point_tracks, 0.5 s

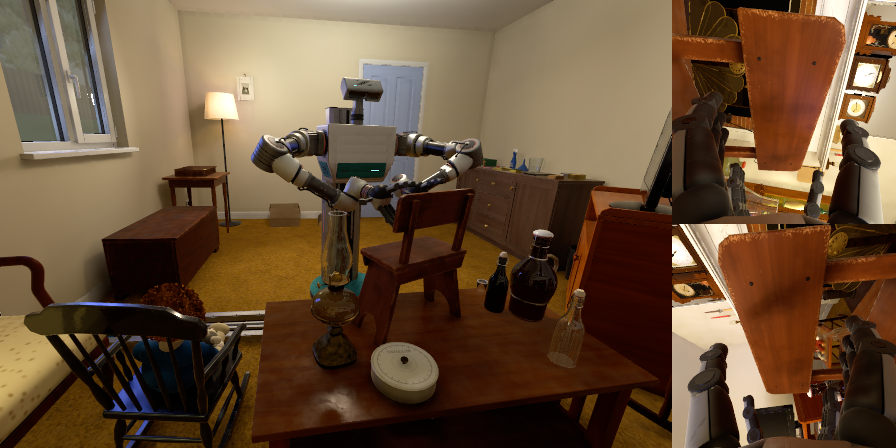R 228 -56 951, 66 33 -68, -8 93 37, 126, tips 0 -75 145, 23 74 147, 0 74 147, -23 74 147. L 345 -74 1018, 34 37 -87, 8 -93 -36, 126, tips 0 76 145, 23 -74 147, 0 -74 147, -23 -74 147. Base. Camera 652, 2 -96 -28
0: (377.7, 195.5, 1.032)
1: (409.8, 183.3, 0.924)
2: (402.1, 226.4, 0.978)
3: (0.000, -0.075, 0.145)
4: (0.023, 0.074, 0.147)
5: (0.000, 0.074, 0.147)
6: (-0.023, 0.074, 0.147)
10: (415.1, 191.8, 1.122)
11: (439.4, 180.7, 0.992)
12: (430.9, 221.2, 1.045)
13: (0.000, 0.076, 0.145)
14: (0.023, -0.074, 0.147)
15: (0.000, -0.074, 0.147)
16: (-0.023, -0.074, 0.147)
base: (0.000, 0.000, 0.000)

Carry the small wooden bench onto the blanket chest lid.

0: (380.1, 196.3, 1.020)
1: (412.9, 183.9, 0.911)
2: (404.9, 227.6, 0.965)
10: (418.0, 192.9, 1.108)
11: (442.9, 181.8, 0.977)
12: (433.9, 222.8, 1.031)
